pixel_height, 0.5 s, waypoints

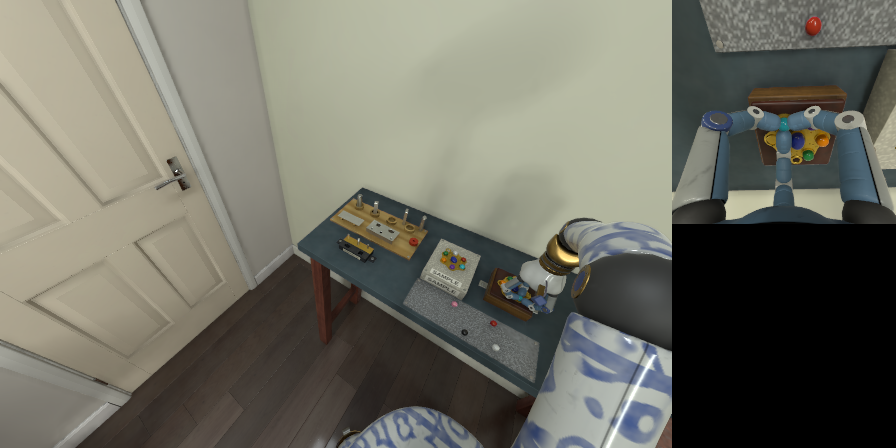R 507 604 338, 0 100 0, -36 0 93, 10, tips 0 -13 132, 11 6 132, -12 7 132. Base. Camera 647, 0 69 73, 100 0 0

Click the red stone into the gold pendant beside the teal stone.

R517298062500490500510t500495500i504503500m496503500 B500500500
